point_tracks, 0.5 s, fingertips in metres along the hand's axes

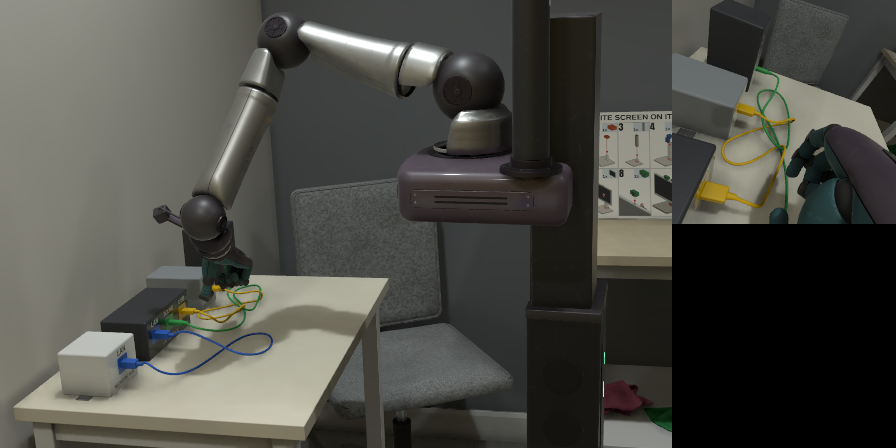R -227 135 1678, -18 89 41, 42 -31 85, 18, tips 17 24 106, 17 70 108, 7 44 74, -10 40 66, -21 39 59. Base. Camera 615, -5 -97 -25
0: (223.8, 237.9, 1.629)
1: (210.2, 297.7, 1.662)
2: (220.9, 290.2, 1.695)
3 thumb: (0.017, 0.024, 0.106)
4 index: (0.017, 0.070, 0.108)
5 middle: (0.007, 0.044, 0.074)
6 ring: (-0.010, 0.040, 0.066)
7 little: (-0.021, 0.039, 0.059)
base: (0.000, 0.000, 0.000)

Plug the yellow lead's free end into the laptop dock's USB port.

0: (245.5, 202.6, 1.600)
1: (226.1, 265.1, 1.625)
2: (239.9, 255.6, 1.672)
3 thumb: (0.015, 0.013, 0.109)
4 index: (0.015, 0.080, 0.111)
